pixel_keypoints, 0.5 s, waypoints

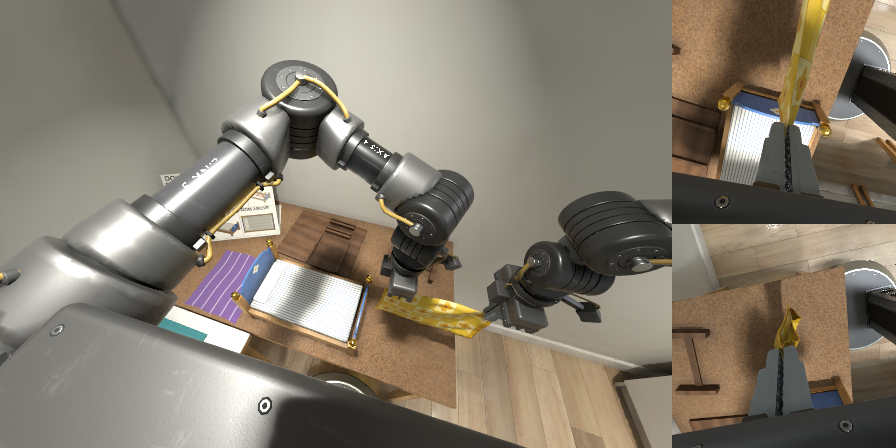R 342 199 495, 0 64 77, -27 74 -62, 2. L 138 155 533, -1 64 77, -27 74 -61, 2. Base. Camera 817, 0 -64 -77

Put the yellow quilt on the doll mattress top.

R686597504650626499651636507 L567557503555599507555590499 B500500609
